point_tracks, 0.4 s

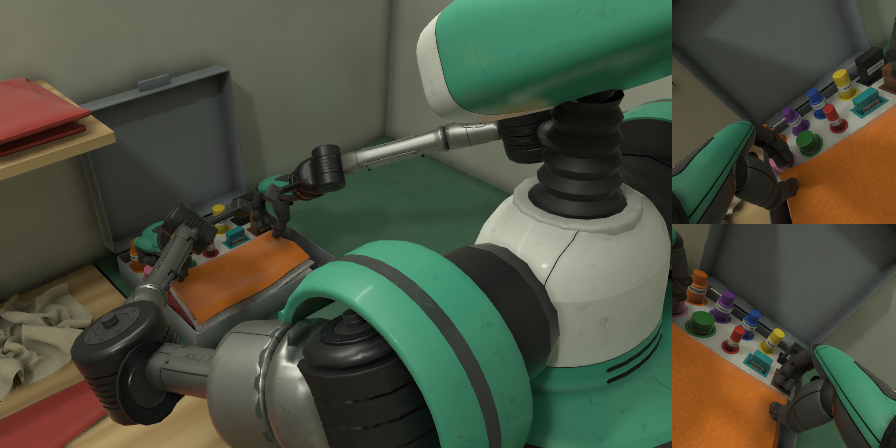R -125 5 1271, -16 76 63, -67 -55 49, 22, tips 15 29 125, 24 65 126, 6 65 125, -10 40 66, -21 39 59. L -281 78 1167, -8 71 70, 62 59 -52, 21, tips 15 -29 124, 23 -65 125, 6 -65 125, -10 -40 66, -21 -39 60. Base. Camera 789, 0 -83 -56
0: (275.9, 174.2, 1.195)
1: (275.9, 231.5, 1.260)
2: (262.1, 219.4, 1.281)
3: (0.015, 0.029, 0.125)
4: (0.024, 0.065, 0.126)
5: (0.006, 0.065, 0.125)
6: (-0.010, 0.040, 0.066)
7: (-0.021, 0.039, 0.059)
10: (167.1, 218.6, 1.083)
11: (179.5, 275.1, 1.157)
12: (167.7, 260.5, 1.178)
13: (0.015, -0.029, 0.124)
14: (0.023, -0.065, 0.125)
15: (0.006, -0.065, 0.125)
16: (-0.010, -0.040, 0.066)
17: (-0.021, -0.039, 0.060)
base: (0.000, 0.000, 0.000)

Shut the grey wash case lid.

0: (275.7, 164.6, 1.182)
1: (275.7, 223.0, 1.247)
2: (261.8, 211.0, 1.267)
4: (0.023, 0.065, 0.126)
5: (0.006, 0.066, 0.125)
10: (165.3, 208.1, 1.070)
11: (177.9, 265.9, 1.144)
12: (166.1, 251.4, 1.165)
13: (0.015, -0.028, 0.125)
